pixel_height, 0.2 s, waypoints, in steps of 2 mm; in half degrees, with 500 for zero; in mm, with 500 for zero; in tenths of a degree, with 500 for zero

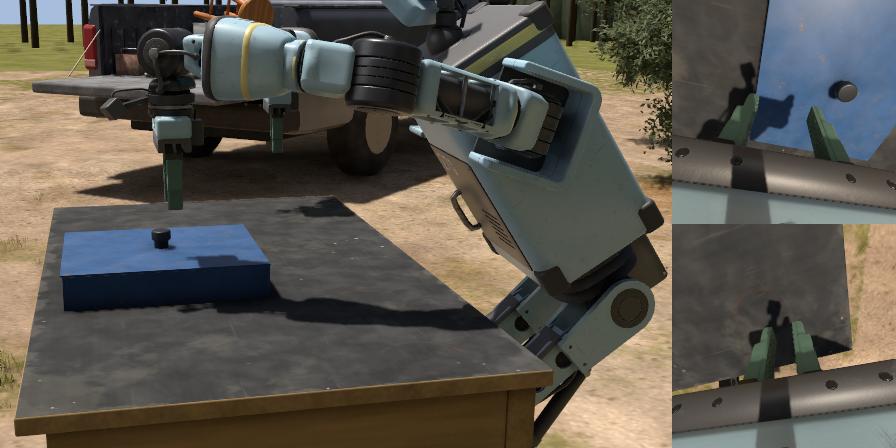R -123 288 1996, -1 100 0, -17 0 99, 20. L -235 273 1363, 0 100 -1, -24 1 97, 55. Base. Camera 1223, 0 22 97, 100 -1 0

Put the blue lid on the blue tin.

done
